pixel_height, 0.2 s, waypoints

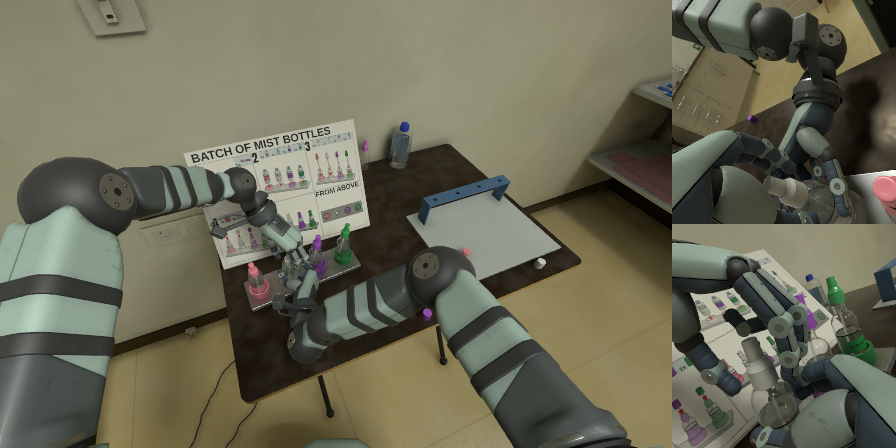R -116 605 398, -71 25 66, 68 0 73, 22, tips 14 21 105, 20 54 105, 4 57 105, -8 36 47. L -110 559 391, 0 100 2, -90 -1 44, 36, tips 13 -15 105, 20 -64 105, 6 -64 105, -8 -34 55. Base. Head 0 48. Camera 661, 0 75 67, 100 0 0

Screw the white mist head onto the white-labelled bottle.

R287268055500500500485t501526491i499489497m500489496r500500500 L286258102500454499499t500501500i500500500m500500500r500500500 B500500500
